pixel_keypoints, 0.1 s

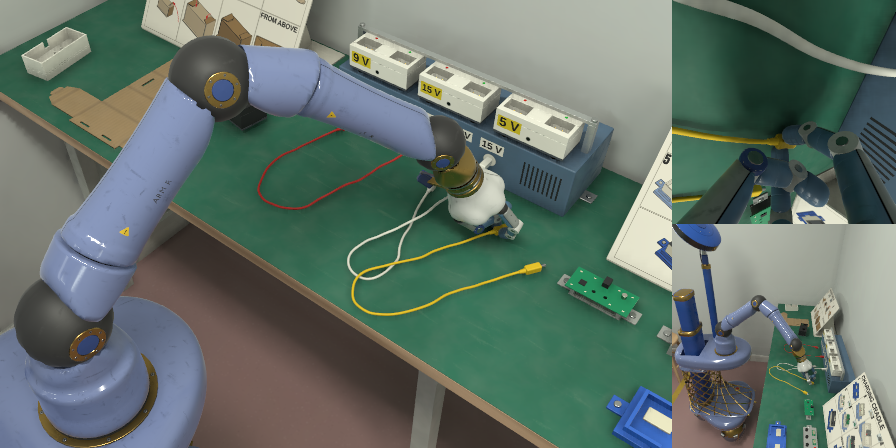R 260 7 1194, 49 46 74, 79 -60 -15, 18, tips 0 28 101, 11 1 142, -11 2 142. Base. Camera 877, -1 -70 -72

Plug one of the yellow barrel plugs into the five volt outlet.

R635441492653506492670488493t500500500i481499489m520498489 B500500500
